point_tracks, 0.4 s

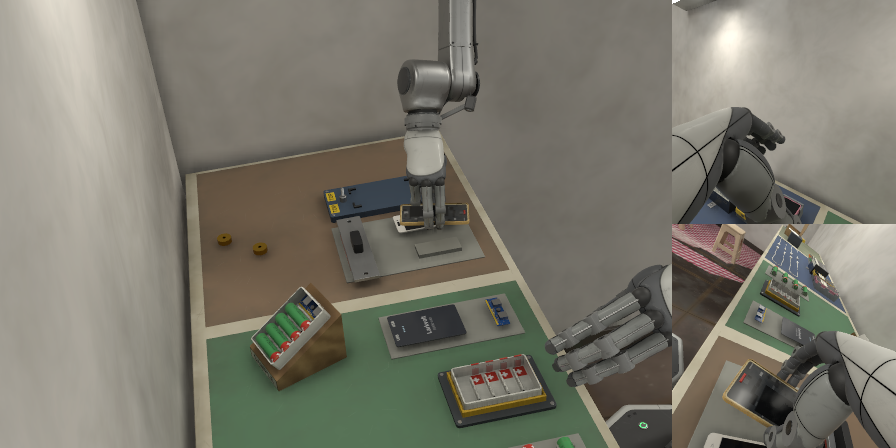R 178 -24 1502, 10 81 58, -10 59 -80, 54, tips 13 15 134, 25 85 135, 7 85 135, -11 45 62. L 245 111 843, -74 46 49, 47 -18 87, 104, tips 9 10 133, 25 -112 135, 7 -113 135, -11 -113 131. Base. Camera 944, -10 -81 -58
0: (431.3, 153.1, 1.432)
1: (433.4, 198.2, 1.532)
2: (433.2, 221.9, 1.472)
3: (0.013, 0.015, 0.134)
4: (0.025, 0.085, 0.135)
5: (0.007, 0.085, 0.135)
6: (-0.011, 0.045, 0.062)
10: (687.7, 281.4, 0.783)
11: (588.3, 315.3, 0.896)
12: (562.2, 351.3, 0.789)
13: (0.009, 0.010, 0.133)
14: (0.025, -0.112, 0.135)
15: (0.007, -0.113, 0.135)
16: (-0.011, -0.113, 0.131)
base: (0.000, 0.000, 0.000)

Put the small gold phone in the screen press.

0: (422.4, 140.8, 1.451)
1: (431.3, 189.8, 1.539)
2: (415.3, 205.9, 1.500)
3: (0.014, 0.027, 0.133)
4: (0.025, 0.079, 0.135)
5: (0.007, 0.079, 0.134)
6: (-0.011, 0.046, 0.060)
10: (687.4, 281.0, 0.783)
11: (588.2, 315.3, 0.896)
12: (562.1, 351.2, 0.789)
